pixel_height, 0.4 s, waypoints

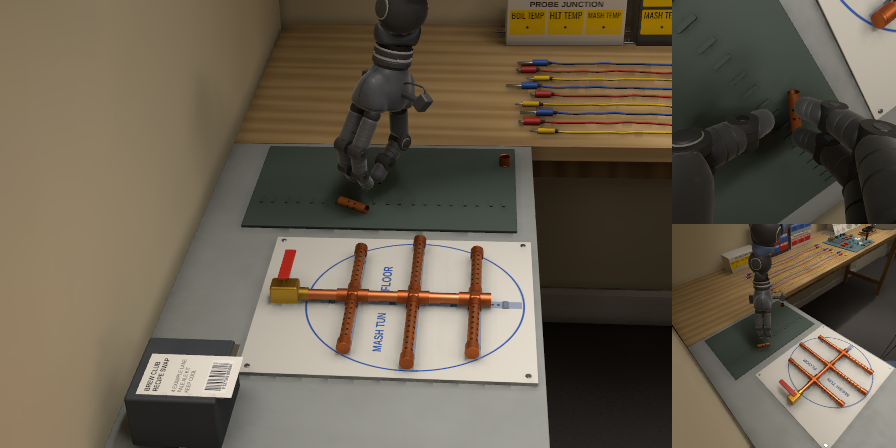R 12 847 1551, -22 97 -13, -71 -25 -66, 17, tips 0 -21 177, 15 19 178, -15 19 178. Base. Camera 913, -3 52 85, 100 5 0

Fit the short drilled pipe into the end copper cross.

R350176064518482476502t500499500i500502500m500500500 B500500500
